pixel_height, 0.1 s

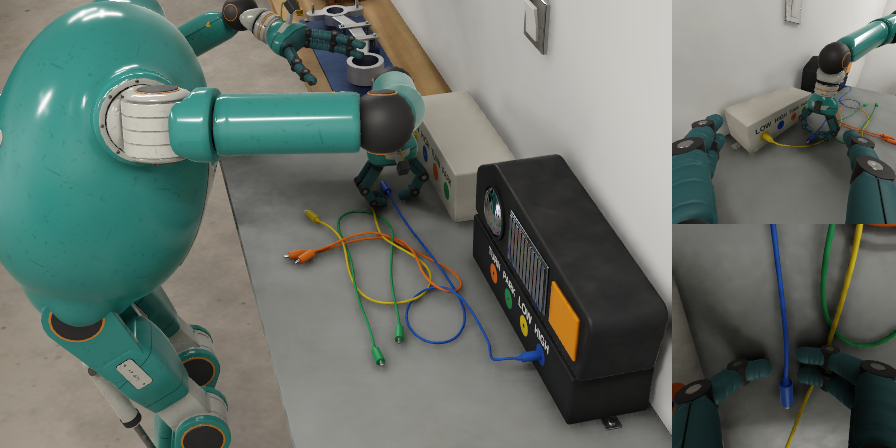R 59 1097 1718, -1 100 4, -96 0 -27, 23, tips 0 -21 130, 12 19 131, -12 20 131. L -39 920 1930, 78 22 -58, -60 2 -80, 126, tips 0 75 145, 12 -74 147, -12 -74 147. Base. Camera 1097, -2 55 83, 100 4 0

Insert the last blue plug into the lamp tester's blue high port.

R387194000507500502491t500505500i500495500m500495500 L333063177 B500500500
